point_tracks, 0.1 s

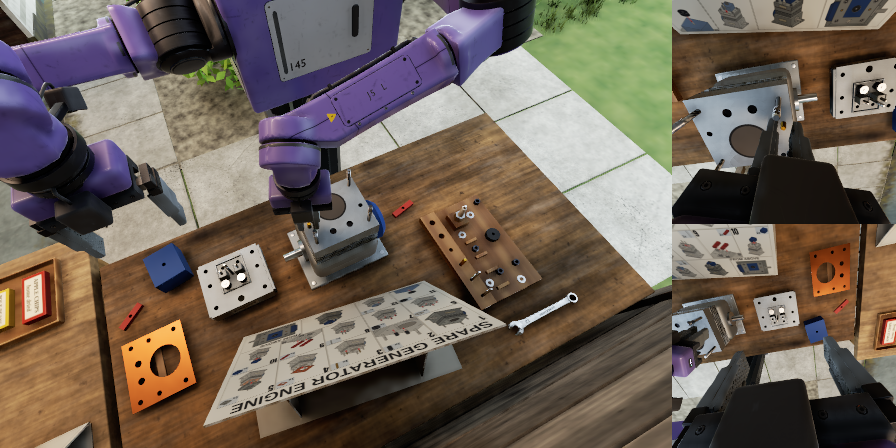R -254 5 417, 4 46 89, -91 39 -16, 94. L -52 -6 609, 4 46 89, -100 9 -1, 17. Base. Camera 1539, -4 -46 -89
0: (62.3, 171.0, 0.310)
1: (179.7, 210.0, 0.426)
2: (89.8, 245.4, 0.408)
10: (298.3, 183.5, 0.503)
11: (297.1, 220.9, 0.609)
12: (316.9, 219.1, 0.609)
base: (0.000, 0.000, 0.000)

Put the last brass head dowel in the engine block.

0: (62.3, 170.6, 0.310)
1: (179.7, 209.8, 0.426)
2: (89.7, 245.1, 0.407)
10: (302.1, 169.2, 0.469)
11: (300.1, 211.5, 0.576)
12: (321.1, 209.5, 0.576)
